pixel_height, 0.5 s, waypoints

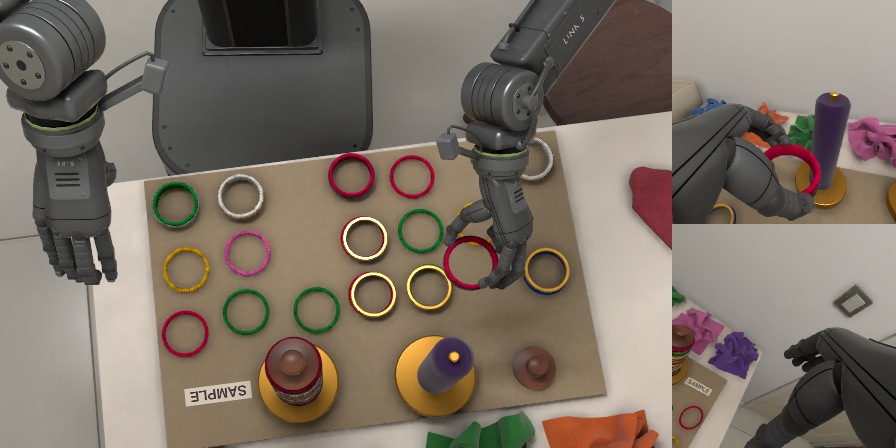R -206 901 235, 0 100 0, 2 0 -100, 81, tips 13 -10 103, 18 89 104, 3 90 105, -11 90 102, -24 88 86. L 167 1162 258, -45 78 -44, -65 6 76, 55, tips 13 -6 104, 19 -70 105, 6 -77 105, -9 -35 48, -18 -34 44. Camera 1370, 1 97 25, 100 -1 0

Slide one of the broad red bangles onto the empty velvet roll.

R106220468500500500500 L462328268500507500485t499492500i501501500m500507499r500500500l500500500
